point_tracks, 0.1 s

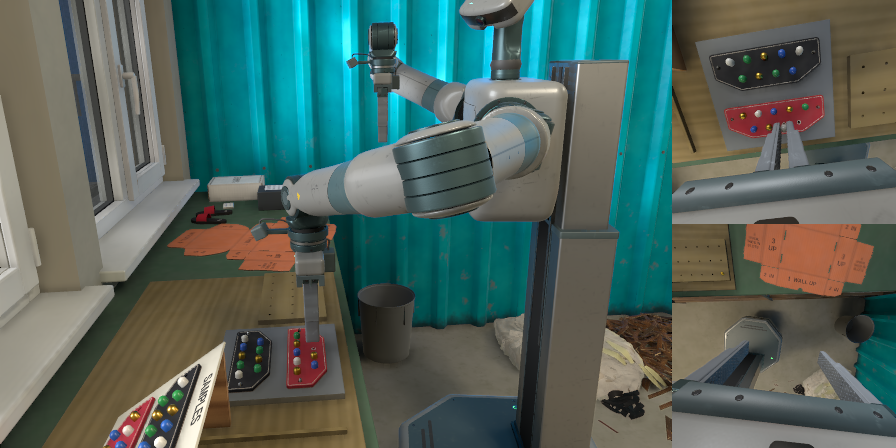R 132 -251 1488, 3 96 30, 10 -30 95, 128. L -43 198 971, 2 96 29, -7 -29 95, 11. Base. Camera 537, -3 -96 -29
0: (382.0, 89.2, 1.452)
1: (381.7, 137.1, 1.417)
2: (382.5, 129.9, 1.558)
10: (308.8, 270.3, 0.936)
11: (311.1, 327.2, 0.986)
12: (311.6, 335.5, 0.957)
base: (0.000, 0.000, 0.000)

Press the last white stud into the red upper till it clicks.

10: (309.0, 271.8, 0.938)
11: (311.4, 329.9, 0.982)
12: (311.8, 335.3, 0.963)
